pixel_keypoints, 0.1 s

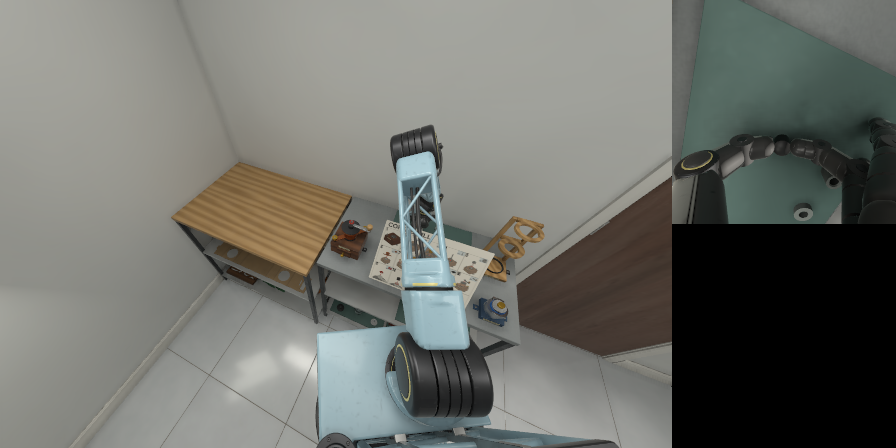R 425 46 1224, 1 60 80, 10 -79 60, 17, tips 0 -24 158, 30 112 167, 0 17 160, -30 111 168. Base. Camera 986, 0 -64 -77

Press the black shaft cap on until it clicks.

R582491499577513503576508495t500502499i500492505m500495498r500501499 B500500500
